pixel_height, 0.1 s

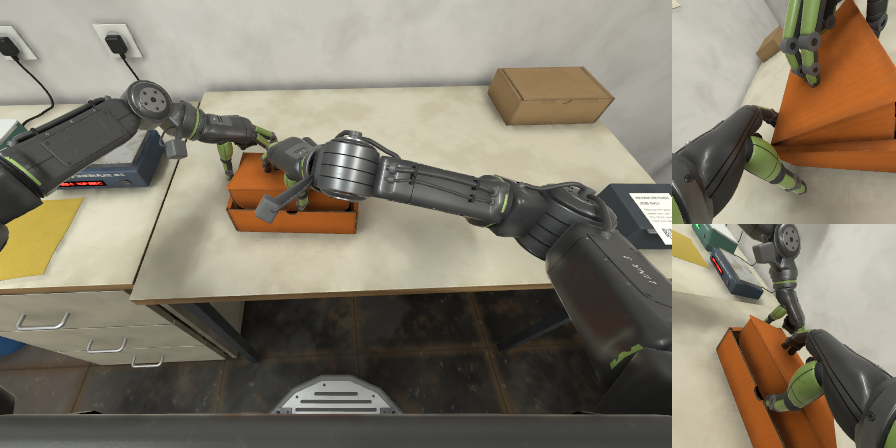R -89 414 373, -16 96 24, -59 -28 75, 78, tips 15 3 124, 25 98 124, 6 95 125, -10 40 66, -21 39 60. L -180 467 485, 16 98 7, -89 18 -43, 96, tips 15 10 124, 24 -105 124, 6 -104 126, -10 -40 66, -21 -39 60. Base. Head 0 55. Camera 514, 0 82 57, 100 0 0

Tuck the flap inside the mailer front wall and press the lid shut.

R289189092484501487496t498500500i499494501m500498500r500500500l500500500 L253164047500501500500t500500500i501501500m500500500r500500500l500500500 B500500500 E499499
